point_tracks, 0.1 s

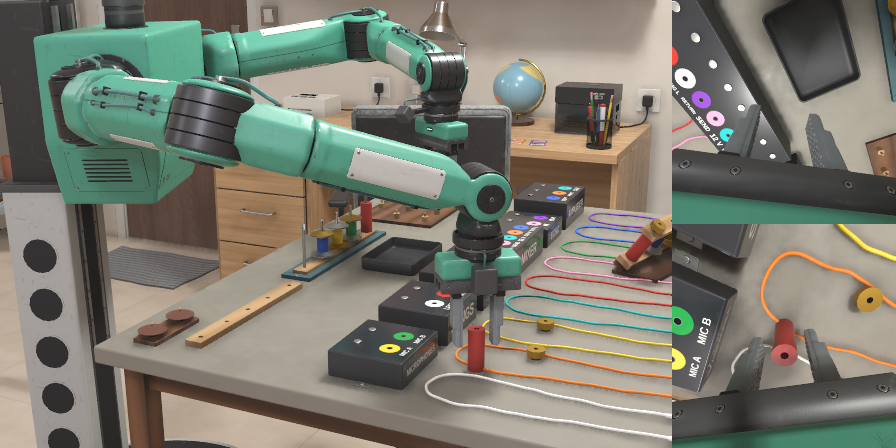R 197 158 1330, 2 96 27, 99 -5 12, 42. L 195 -74 1767, 2 96 27, -46 -23 86, 48. Base. Camera 569, -2 -96 -27
0: (476.7, 253.8, 1.298)
1: (453.5, 336.6, 1.327)
2: (496.4, 333.6, 1.334)
10: (439.9, 119.5, 1.734)
11: (429.5, 179.7, 1.796)
12: (449.5, 186.9, 1.738)
base: (0.000, 0.000, 0.000)

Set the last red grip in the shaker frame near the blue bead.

0: (477.0, 253.4, 1.298)
1: (463.7, 335.6, 1.328)
2: (486.5, 334.1, 1.332)
10: (440.0, 119.6, 1.734)
11: (429.6, 179.7, 1.796)
12: (449.6, 187.0, 1.738)
